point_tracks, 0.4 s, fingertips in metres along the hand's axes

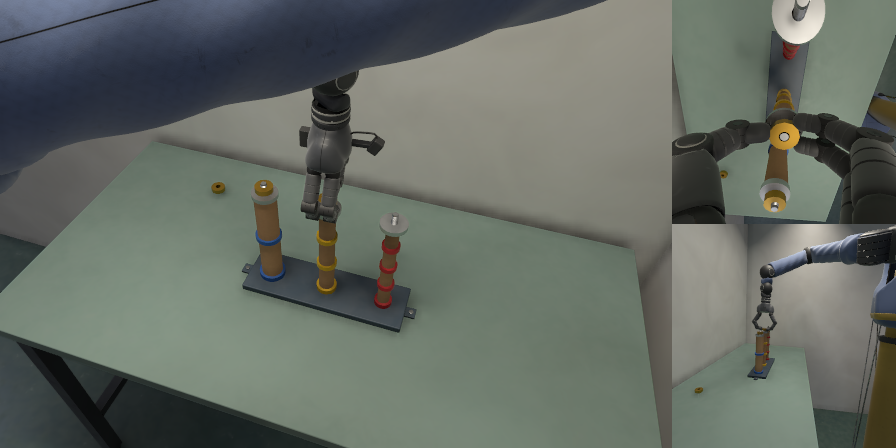R -13 -35 888, -3 71 71, -25 68 -69, 24, tips 0 -26 158, 15 20 160, -15 22 159. Base. Camera 859, 2 -71 -71
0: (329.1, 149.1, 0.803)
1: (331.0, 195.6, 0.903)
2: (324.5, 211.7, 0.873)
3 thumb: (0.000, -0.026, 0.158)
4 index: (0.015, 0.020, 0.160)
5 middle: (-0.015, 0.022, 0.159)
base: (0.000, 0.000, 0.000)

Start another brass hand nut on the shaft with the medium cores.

0: (327.6, 149.9, 0.803)
1: (334.0, 201.7, 0.893)
2: (319.7, 206.7, 0.883)
3 thumb: (0.000, -0.019, 0.155)
4 index: (0.015, 0.015, 0.158)
5 middle: (-0.015, 0.016, 0.157)
